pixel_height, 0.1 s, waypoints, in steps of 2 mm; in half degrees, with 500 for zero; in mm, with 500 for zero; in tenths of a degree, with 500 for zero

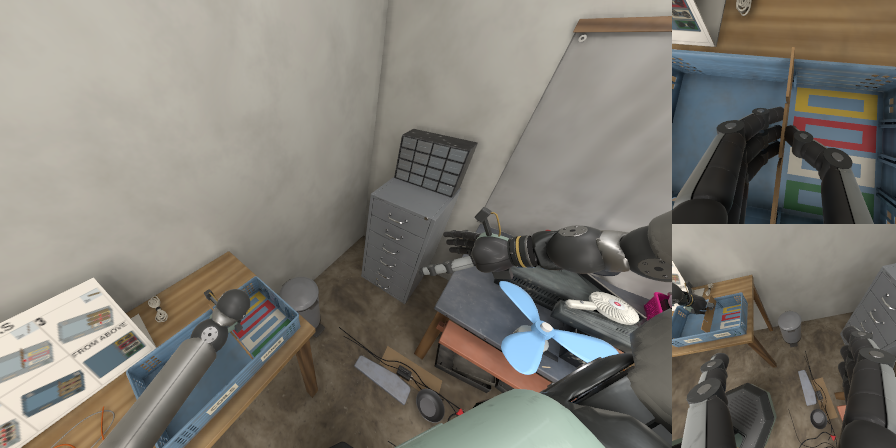R 256 409 372, -59 62 51, 70 8 71, 126, tips 0 -75 145, 23 74 147, 0 74 147, -23 74 147. L -358 710 349, -45 86 22, 60 11 80, 0, tips 0 8 144, 23 -7 146, 0 -7 146, -23 -7 146. Base. Camera 815, 0 64 77, 100 0 0

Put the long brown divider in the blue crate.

R440254203500500500500 L225325046499501501500t500477487i500513495m500513495r500512495 B500499500
